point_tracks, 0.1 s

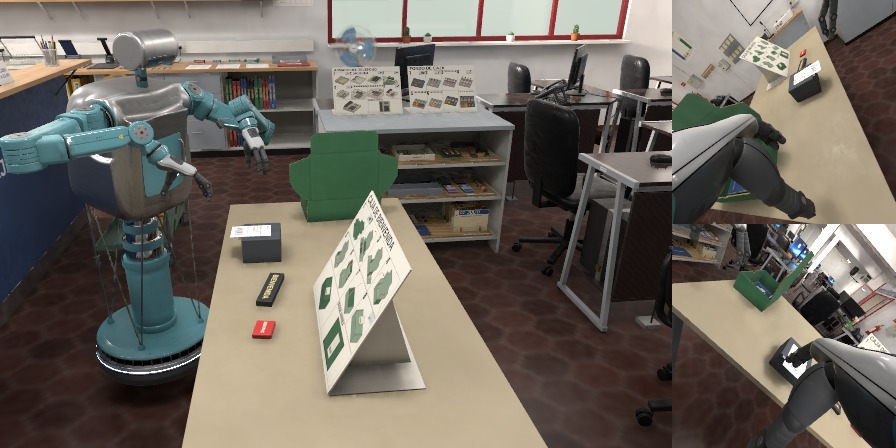R -434 -74 1604, 1 92 38, 99 -5 10, 96, tips 15 -18 120, 21 110 122, 4 113 121. L -279 -192 1907, 1 92 38, -59 -31 75, 86, tips 15 4 125, 21 -98 126, 4 -97 125. Base. Camera 715, 0 -92 -39
0: (180.8, 157.5, 1.558)
1: (165.1, 198.4, 1.598)
2: (205.8, 196.7, 1.609)
3: (0.015, -0.018, 0.120)
4: (0.021, 0.110, 0.122)
5: (0.004, 0.113, 0.121)
10: (252.0, 133.2, 1.861)
11: (247.0, 163.9, 1.947)
12: (261.8, 171.0, 1.868)
13: (0.015, 0.004, 0.125)
14: (0.021, -0.098, 0.126)
15: (0.004, -0.097, 0.125)
base: (0.000, 0.000, 0.000)

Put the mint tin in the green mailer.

0: (180.6, 158.0, 1.556)
1: (165.0, 198.8, 1.597)
2: (205.7, 197.1, 1.608)
4: (0.021, 0.114, 0.120)
5: (0.004, 0.113, 0.122)
10: (252.0, 133.4, 1.860)
11: (246.9, 164.1, 1.946)
12: (261.8, 171.3, 1.866)
15: (0.004, -0.098, 0.125)
base: (0.013, -0.029, 0.017)
